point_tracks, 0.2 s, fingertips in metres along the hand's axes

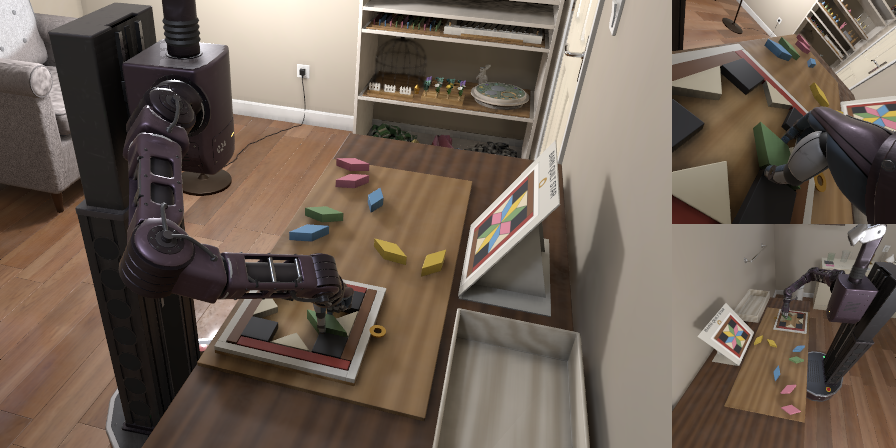R -18 183 1158, -3 84 53, 27 -51 82, 22, tips 13 15 105, 12 63 106, 5 36 58, -8 34 52, -18 34 46. Base. Camera 824, 3 -84 -54
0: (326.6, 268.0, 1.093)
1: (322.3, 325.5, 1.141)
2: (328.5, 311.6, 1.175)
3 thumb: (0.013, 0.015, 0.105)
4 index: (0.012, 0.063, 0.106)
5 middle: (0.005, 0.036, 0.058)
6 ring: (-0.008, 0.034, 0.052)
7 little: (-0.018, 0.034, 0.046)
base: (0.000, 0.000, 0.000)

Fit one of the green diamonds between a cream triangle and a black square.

0: (327.3, 268.7, 1.093)
1: (324.2, 323.6, 1.146)
2: (328.2, 314.7, 1.168)
3 thumb: (0.014, 0.021, 0.104)
4 index: (0.013, 0.058, 0.105)
7 little: (-0.018, 0.033, 0.047)
